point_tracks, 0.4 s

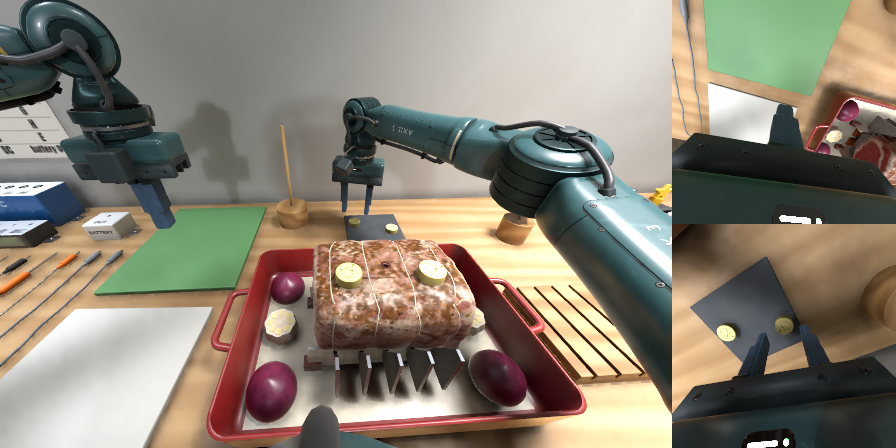R 49 -41 556, -1 82 57, -98 -12 16, 44. L -262 -8 341, -1 83 56, 100 -4 8, 0. Base. Head -3 34. Camera 339, 0 -83 -56
0: (358.1, 158.9, 0.488)
1: (367.5, 207.9, 0.551)
2: (341.9, 205.1, 0.561)
10: (121.8, 135.2, 0.274)
11: (169.7, 217.7, 0.341)
12: (155.9, 218.2, 0.340)
base: (0.000, 0.000, 0.000)
head: (-0.055, 0.600)

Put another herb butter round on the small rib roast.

0: (356.7, 172.9, 0.508)
1: (366.1, 218.9, 0.570)
2: (341.4, 215.9, 0.581)
10: (121.9, 135.2, 0.274)
11: (169.9, 217.7, 0.342)
12: (155.9, 218.2, 0.340)
